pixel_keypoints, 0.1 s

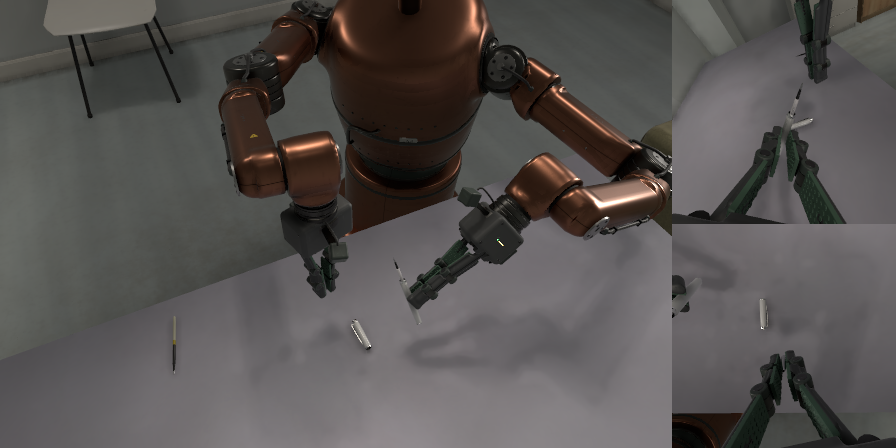R -21 102 870, 4 69 72, -78 48 -41, 8. L 138 115 844, -71 68 19, -5 -32 95, 10. Camera 1585, -1 -64 -77

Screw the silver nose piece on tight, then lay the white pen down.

R494472497511552479502561483 L636530500581598495582606505
